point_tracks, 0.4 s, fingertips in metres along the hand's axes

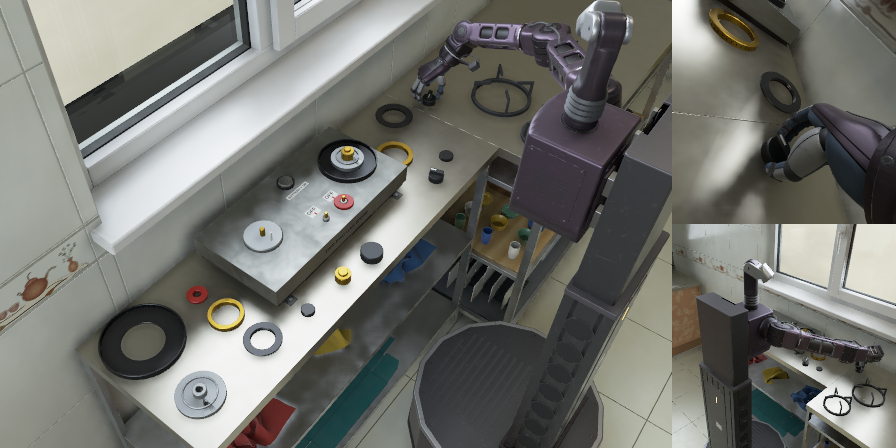R 257 -352 1974, 0 67 74, -97 19 -17, 39, tips 13 14 105, 20 65 105, 5 65 105, -8 34 56, -18 33 50. Base. Camera 1232, 0 -67 -74
0: (432.1, 59.7, 1.885)
1: (437.7, 94.5, 1.979)
2: (417.8, 97.9, 1.969)
3 thumb: (0.013, 0.014, 0.105)
4 index: (0.020, 0.065, 0.105)
5 middle: (0.005, 0.065, 0.105)
6 ring: (-0.008, 0.034, 0.056)
7 little: (-0.018, 0.033, 0.050)
base: (0.000, 0.000, 0.000)

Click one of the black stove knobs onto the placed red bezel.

0: (432.1, 59.7, 1.885)
1: (436.5, 94.7, 1.978)
2: (419.0, 97.7, 1.969)
3 thumb: (0.013, 0.015, 0.105)
4 index: (0.020, 0.061, 0.106)
5 middle: (0.005, 0.059, 0.105)
7 little: (-0.018, 0.033, 0.051)
